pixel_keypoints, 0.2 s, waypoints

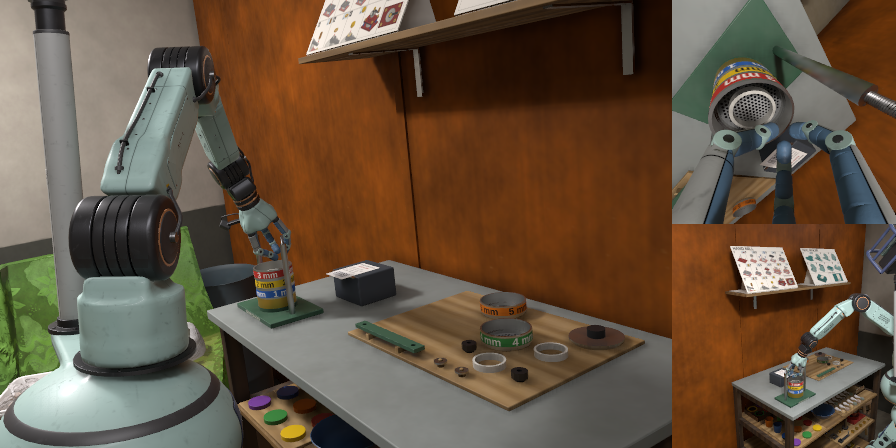R -145 68 1545, 41 78 48, 56 -63 54, 14, tips 0 -15 147, 13 8 146, -13 8 147. Base. Camera 498, -12 -97 -19

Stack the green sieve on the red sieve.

R419480499438542501445531498t500500500i499500500m500500500
